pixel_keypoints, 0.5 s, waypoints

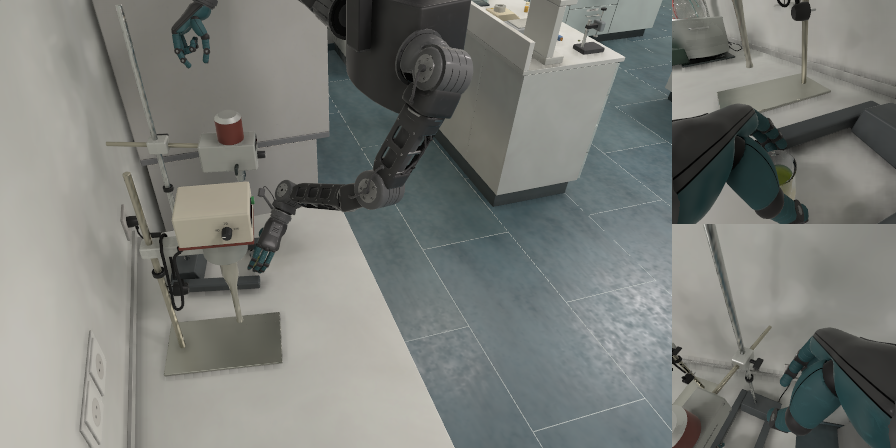R -356 -417 1328, 23 94 26, -97 23 4, 18, tips 15 24 124, 15 69 125, 7 44 74, -10 40 66. L -248 102 1582, -49 68 54, 3 -61 80, 71, tips 15 -4 125, 21 -89 126, 4 -89 125, -13 -90 122. Base. Camera 1138, -1 -76 -64

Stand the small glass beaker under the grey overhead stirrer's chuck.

R346182500368251500351258500t500500500i500500500m500500500r500500500 L448488479432515480429544479t500500500i500500500m500500500r500500500 B500500500
